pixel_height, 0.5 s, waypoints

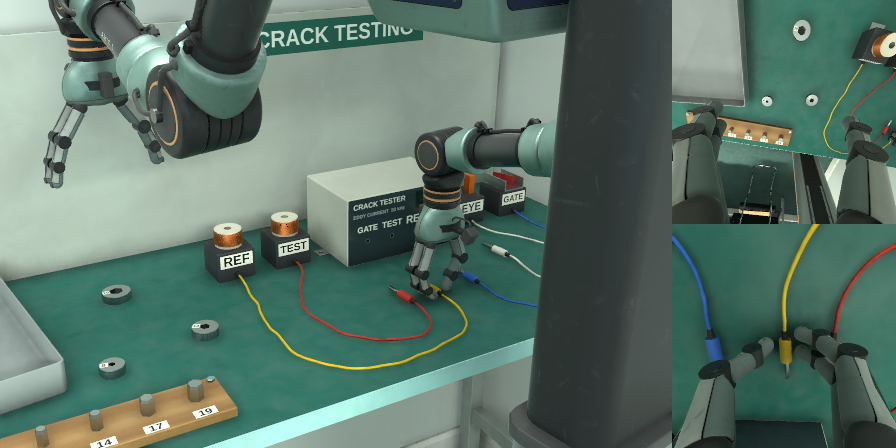R 166 599 1174, 0 100 0, -81 0 -58, 23, tips 0 -20 145, 12 20 147, -12 20 147. L -319 338 1035, 0 100 0, 79 0 61, 126, tips 0 75 145, 12 -74 147, -12 -74 147. Base. Camera 616, 0 38 92, 100 0 0

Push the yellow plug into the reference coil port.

R436292003500500500499t500500500i500499499m500499499 L105163279500500500500 B500500500
